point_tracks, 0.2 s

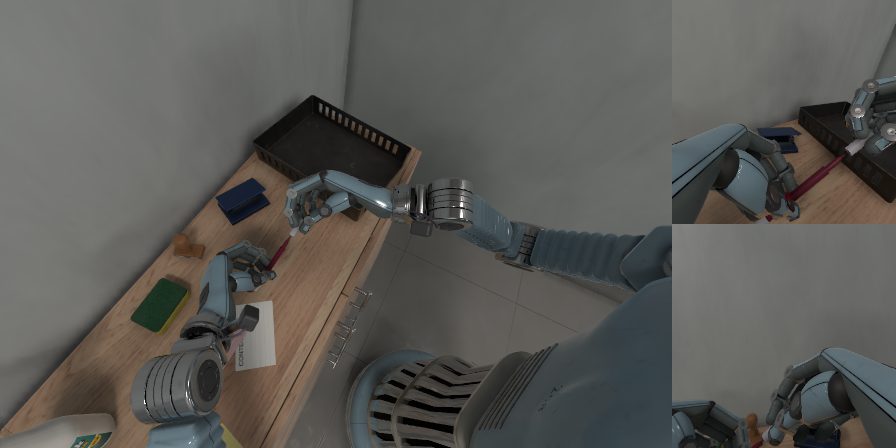R -61 -7 521, -64 71 29, -72 -69 11, 0, tips 17 76 126, 25 91 127, 7 93 128, -11 90 122, -28 93 106. L -130 82 552, 63 13 77, 53 65 -54, 6, tips 16 -76 126, 25 -98 127, 7 -98 127, -11 -97 122, -28 -97 106. Camera 1448, 6 -50 -86
0: (344.6, 166.0, 0.486)
1: (303.5, 223.2, 0.520)
2: (295.3, 215.2, 0.522)
3: (0.017, 0.076, 0.126)
4: (0.025, 0.091, 0.127)
5: (0.007, 0.093, 0.128)
6: (-0.011, 0.090, 0.122)
7: (-0.028, 0.093, 0.106)
10: (200.2, 267.2, 0.460)
11: (266.9, 273.3, 0.545)
12: (261.3, 263.0, 0.559)
13: (0.016, -0.076, 0.126)
14: (0.025, -0.098, 0.127)
15: (0.007, -0.098, 0.127)
16: (-0.011, -0.097, 0.122)
17: (-0.028, -0.097, 0.106)

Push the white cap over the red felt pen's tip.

0: (341.9, 169.6, 0.488)
1: (301.2, 226.5, 0.521)
2: (293.0, 218.6, 0.523)
3: (0.017, 0.080, 0.125)
4: (0.024, 0.088, 0.126)
5: (0.007, 0.091, 0.127)
7: (-0.028, 0.092, 0.106)
10: (200.1, 267.2, 0.460)
11: (266.2, 272.3, 0.546)
12: (261.8, 264.1, 0.557)
13: (0.016, -0.080, 0.125)
14: (0.025, -0.095, 0.126)
15: (0.006, -0.096, 0.126)
16: (-0.011, -0.095, 0.122)
